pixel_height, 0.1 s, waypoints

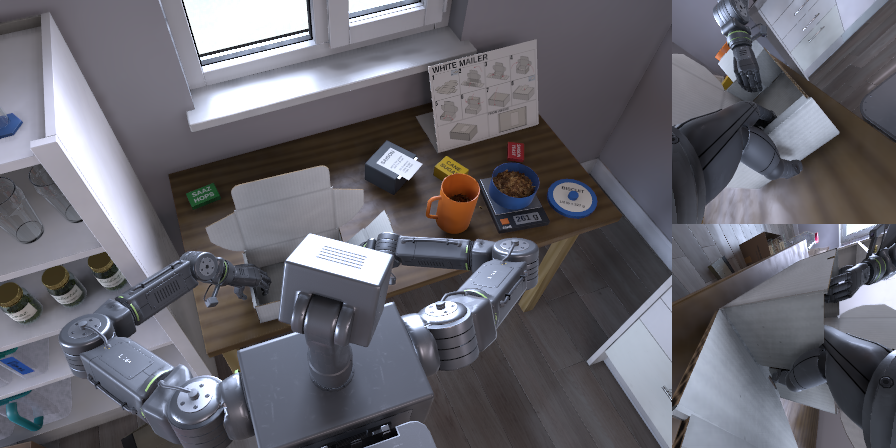R -19 1237 734, -10 84 53, -97 3 -24, 0, tips 12 31 104, 18 41 105, 3 41 104, -11 40 102, -24 40 92. L -252 1215 633, 2 100 0, -96 2 -29, 38, tips 13 -14 104, 18 -65 105, 3 -65 105, -11 -65 102, -23 -67 92. Base. Camera 1261, -3 82 57, 100 3 0

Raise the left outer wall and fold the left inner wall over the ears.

R344262021499501500501t510530485i498480489m501496499r502492496l499499500 L253297027500498501486t500493500i500508500m500507500r500509500l500507500 B500500500
